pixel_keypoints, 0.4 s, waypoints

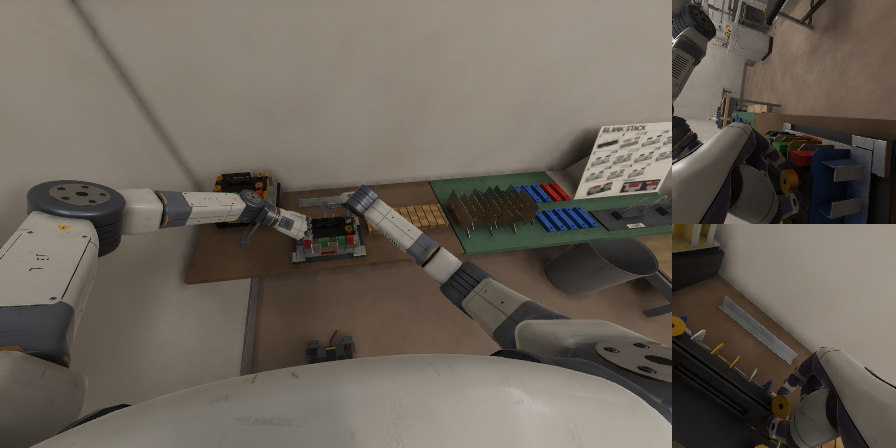R 38 -30 819, -1 57 82, -16 -81 57, 12, tips 15 28 125, 16 64 126, 7 44 64, -10 41 57, -21 41 52. L -106 31 776, 30 13 95, -86 -39 32, 11, tips 16 -29 124, 15 -66 126, 7 -45 63, -10 -41 57, -21 -41 52. Base. Head -7 53. Camera 745, 0 -60 -80

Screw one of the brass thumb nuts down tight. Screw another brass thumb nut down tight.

R512453500514491501505482497t499497500i500505500m500500500r500500501l500500500 L468510491464514490475511509t500504500i500498500m500501501r501500500l501500500 B501500500
